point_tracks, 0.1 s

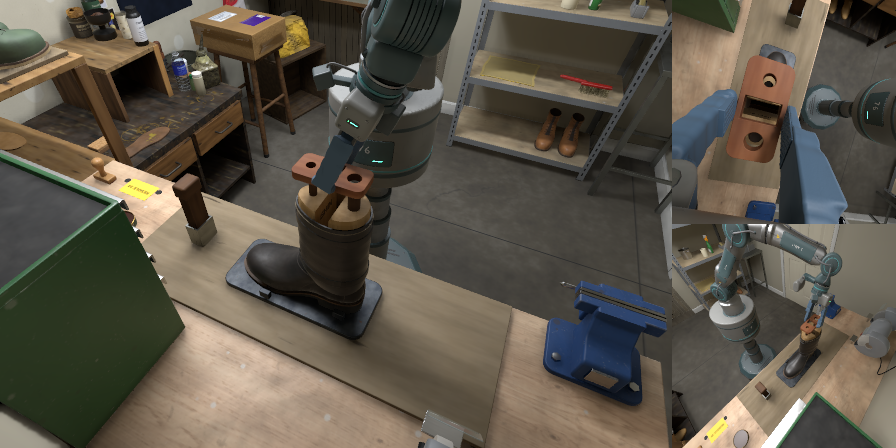R 10 -102 624, -30 51 81, 45 -67 59, 57. Base. Camera 1627, 1 -70 -72
0: (369.2, 101.8, 0.527)
1: (330.3, 173.2, 0.602)
2: (351.3, 145.3, 0.647)
base: (0.000, 0.000, 0.000)

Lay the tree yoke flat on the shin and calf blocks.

0: (368.7, 111.6, 0.536)
1: (332.3, 178.6, 0.614)
2: (350.2, 154.2, 0.653)
